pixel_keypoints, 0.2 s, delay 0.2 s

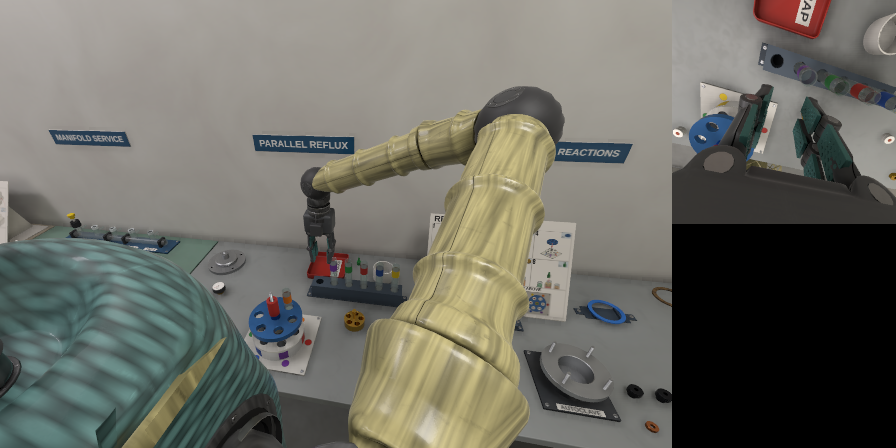R -42 89 946, 4 85 53, 98 7 -19, 37. Base. Camera 789, -4 -84 -54

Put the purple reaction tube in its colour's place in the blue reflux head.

R494490540486537538504539539 B500500500
